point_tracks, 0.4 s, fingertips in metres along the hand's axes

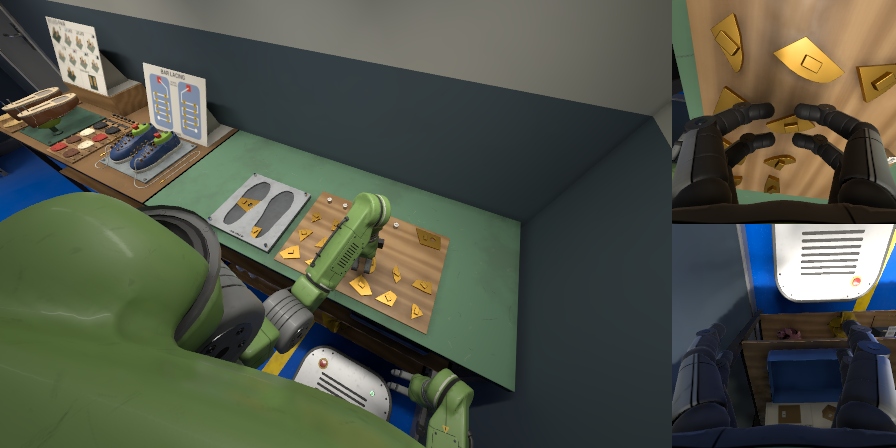R 240 507 681, 0 58 81, -89 -37 26, 126, tips 18 -74 147, 18 74 147, -18 74 147, -18 -74 147. L 90 117 736, 3 59 81, 27 -78 56, 19, tips 18 17 131, 18 -17 131, -18 -17 130, -18 17 130. Base. Head 27 54. Camera 1534, 0 -58 -81
0: (428.0, 392.5, 0.583)
1: (439.2, 405.6, 0.661)
2: (391.4, 378.0, 0.700)
3 thumb: (0.018, -0.074, 0.147)
4 index: (0.018, 0.074, 0.147)
5 middle: (-0.018, 0.074, 0.147)
6 ring: (-0.018, -0.074, 0.147)
10: (365.3, 239.3, 0.639)
11: (363.8, 253.8, 0.747)
12: (361.4, 264.2, 0.725)
13 thumb: (0.018, 0.017, 0.131)
14 index: (0.018, -0.017, 0.131)
15 middle: (-0.018, -0.017, 0.130)
16 ring: (-0.018, 0.017, 0.130)
base: (0.000, 0.000, 0.000)
head: (0.473, 0.951)

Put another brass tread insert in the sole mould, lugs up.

0: (428.0, 392.5, 0.583)
1: (439.3, 405.5, 0.661)
2: (391.5, 378.0, 0.700)
10: (403.7, 251.2, 0.616)
11: (398.3, 265.3, 0.722)
12: (393.6, 275.2, 0.703)
13 thumb: (0.018, 0.018, 0.130)
15 middle: (-0.018, -0.016, 0.130)
16 ring: (-0.018, 0.018, 0.130)
